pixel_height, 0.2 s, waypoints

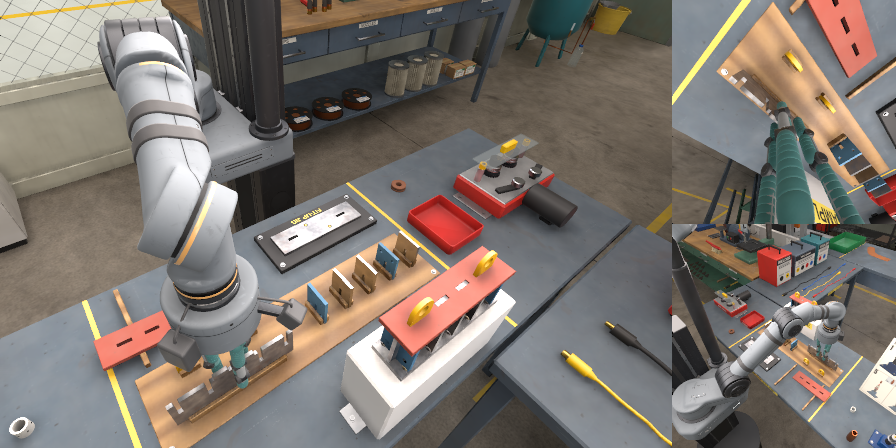R -114 534 238, 0 100 1, -61 -1 79, 30. Base. Camera 595, 4 71 71, 100 -6 0

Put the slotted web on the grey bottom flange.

R233365062500500501470 B500500500
